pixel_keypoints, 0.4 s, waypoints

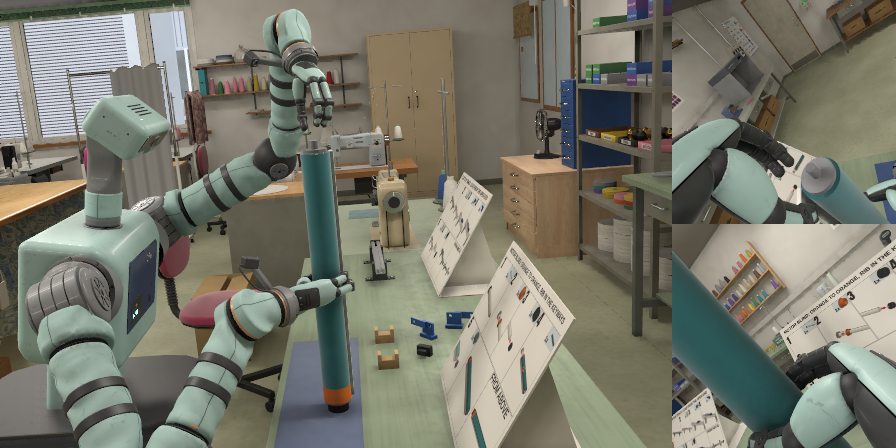R -14 94 1215, 19 -20 96, 98 -4 -20, 43, tips 13 9 104, 18 65 105, 4 66 105. L -41 -174 1187, 5 100 1, -52 2 86, 38, tips 13 -12 104, 18 -63 105, 3 -62 105. Base. Camera 599, -8 -97 -21

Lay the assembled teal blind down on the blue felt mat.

R476609501478579500505578502t502526495i499484497m500490498 L470246583469346572488336584t500497500i500500500m500500500 B500500500
